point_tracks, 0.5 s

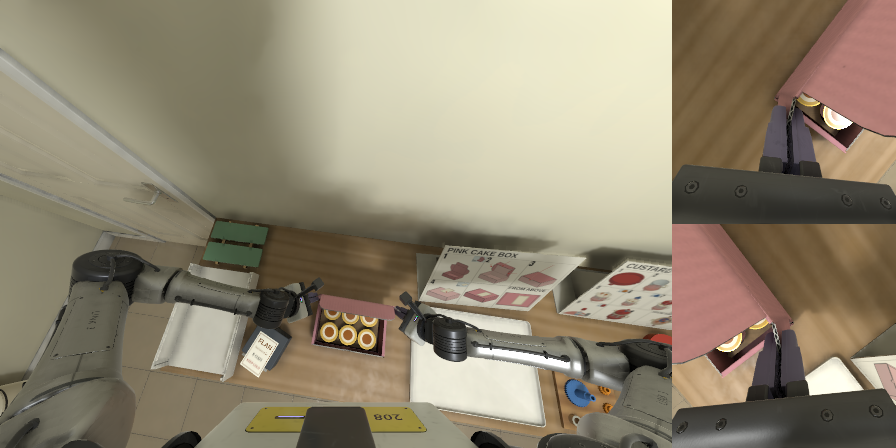R 198 273 685, -40 2 92, 61 -74 28, 2. L -77 232 700, 48 15 87, 33 88 -34, 2. Base. Head 0 69. Camera 932, 0 -36 -93
0: (430.7, 328.2, 0.575)
1: (397.8, 315.3, 0.682)
2: (401.6, 309.1, 0.688)
10: (284.7, 303.4, 0.596)
11: (311.5, 300.9, 0.696)
12: (309.4, 293.8, 0.704)
base: (0.000, 0.000, 0.000)
head: (0.000, 1.200)

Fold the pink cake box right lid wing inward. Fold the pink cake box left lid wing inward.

0: (421.4, 339.3, 0.566)
1: (394.0, 317.5, 0.679)
2: (399.3, 313.9, 0.683)
10: (290.3, 316.4, 0.585)
11: (314.2, 304.0, 0.694)
12: (310.1, 298.8, 0.699)
